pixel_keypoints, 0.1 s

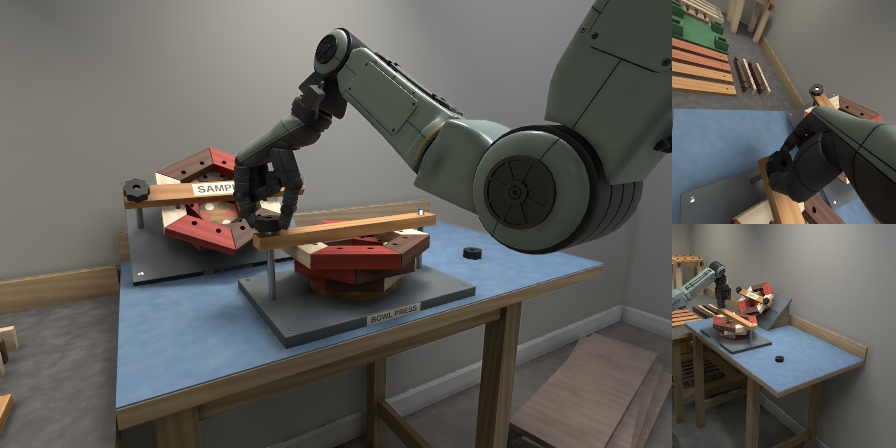R -109 -10 604, 1 98 22, -95 -6 31, 20, tips 20 29 148, 21 83 150, 8 54 76, -13 52 68. Base. Camera 281, -1 -98 -22

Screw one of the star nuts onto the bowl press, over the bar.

R428378500438493498427491502t506541485i505461484m500499501r500500500 B500500500
